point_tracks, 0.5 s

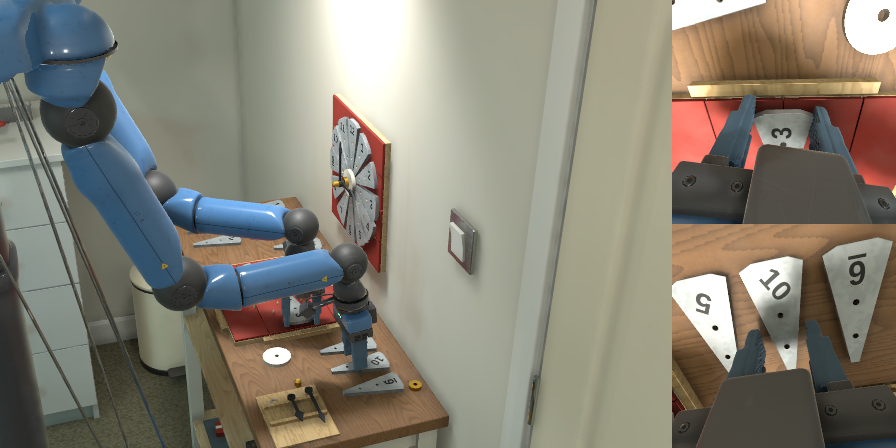R 39 266 1775, 7 86 50, 33 45 -83, 41. L -74 201 1888, -1 88 47, -99 5 -12, 53. Base. Camera 1106, 1 -88 -47
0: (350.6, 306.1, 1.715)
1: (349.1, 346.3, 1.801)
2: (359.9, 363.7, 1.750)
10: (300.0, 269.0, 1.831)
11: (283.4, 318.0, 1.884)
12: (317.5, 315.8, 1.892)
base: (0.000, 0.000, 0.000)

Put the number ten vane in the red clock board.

0: (350.5, 314.6, 1.725)
1: (349.2, 354.1, 1.810)
2: (359.9, 371.7, 1.759)
10: (299.7, 270.4, 1.833)
11: (285.3, 319.2, 1.886)
12: (315.2, 317.2, 1.894)
